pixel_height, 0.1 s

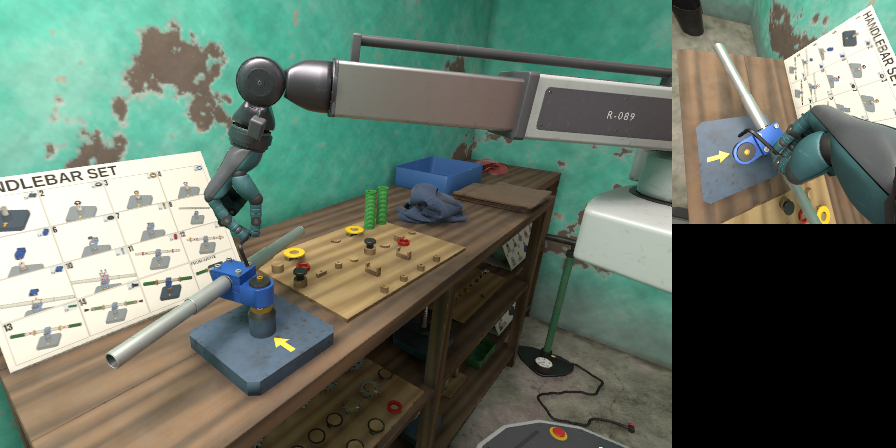R -137 240 590, 36 93 0, -93 36 0, 0, tips 15 39 122, 24 55 121, 7 54 123, -8 29 64, -17 31 57. Base. Camera 433, 1 36 93, 100 -2 0

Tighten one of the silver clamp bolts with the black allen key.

R243229193497485505499t502515493i498493498m499493497r500500499l501500501
